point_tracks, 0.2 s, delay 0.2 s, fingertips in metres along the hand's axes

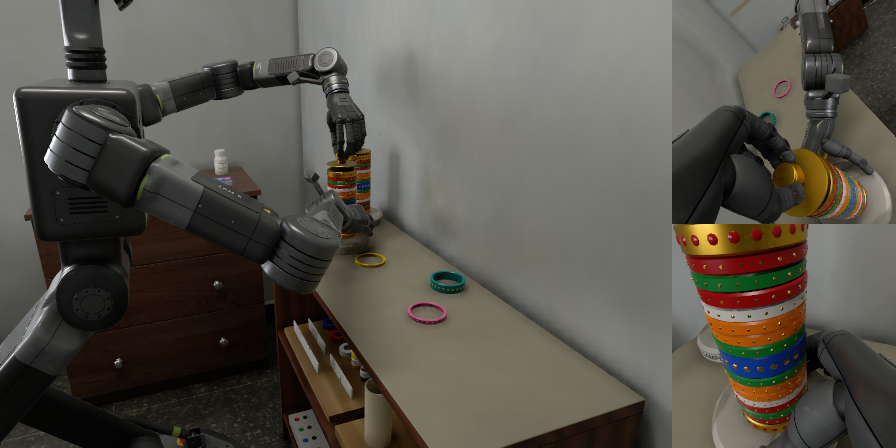R 17 15 1238, -24 46 86, 85 -32 41, 96, tips 17 -12 122, 21 105 124, 4 105 125, -13 106 121, -28 102 104. L 9 -175 1181, 1 94 34, -33 -32 89, 21, tips 16 -28 124, 21 -63 125, 4 -66 126, -13 -59 121, -28 -61 110. Base. Camera 475, -1 -94 -34
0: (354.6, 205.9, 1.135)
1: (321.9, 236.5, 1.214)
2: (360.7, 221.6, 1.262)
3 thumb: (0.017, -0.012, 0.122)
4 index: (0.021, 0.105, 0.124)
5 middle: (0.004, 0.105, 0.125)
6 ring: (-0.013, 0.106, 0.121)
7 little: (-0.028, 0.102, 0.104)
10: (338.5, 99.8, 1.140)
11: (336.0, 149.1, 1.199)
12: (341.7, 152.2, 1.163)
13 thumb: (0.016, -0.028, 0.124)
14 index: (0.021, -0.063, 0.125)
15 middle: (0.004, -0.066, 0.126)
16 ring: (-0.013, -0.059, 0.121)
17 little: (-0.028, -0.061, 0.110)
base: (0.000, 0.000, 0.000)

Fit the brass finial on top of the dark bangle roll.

0: (354.8, 207.6, 1.136)
1: (323.6, 237.4, 1.217)
2: (359.1, 224.0, 1.261)
3 thumb: (0.012, -0.006, 0.123)
6 ring: (-0.013, 0.096, 0.123)
7 little: (-0.028, 0.103, 0.103)
10: (339.4, 100.3, 1.144)
11: (342.7, 150.0, 1.195)
12: (337.1, 151.9, 1.175)
13 thumb: (0.013, -0.051, 0.116)
14 index: (0.021, -0.052, 0.121)
15 middle: (0.004, -0.054, 0.121)
17 little: (-0.028, -0.062, 0.110)
